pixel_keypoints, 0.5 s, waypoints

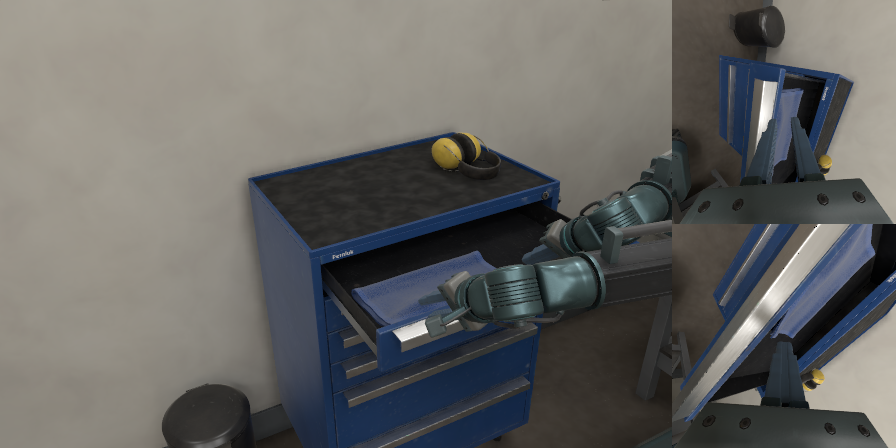R 377 68 1089, -24 29 93, -80 -60 -2, 0. L 160 142 949, -29 22 93, -54 -84 3, 20. Camera 1568, -6 -88 -47

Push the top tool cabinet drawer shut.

R753558443715588447706581446 L680689370619665384647712388
